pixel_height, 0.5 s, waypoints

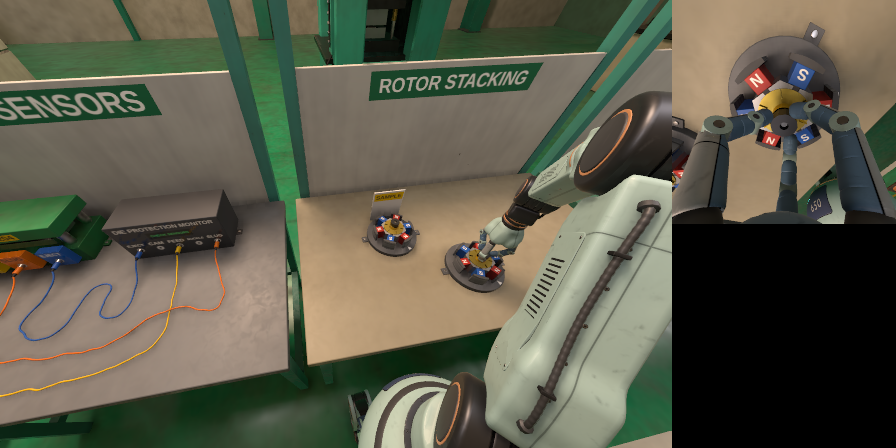R 482 609 400, 1 100 0, 5 0 -100, 30, tips 0 -23 145, 23 2 145, -15 18 145. Base. Camera 700, 0 76 65, 100 0 0

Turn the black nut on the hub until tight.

R497240169500500500544t500478502i517520501m476505501
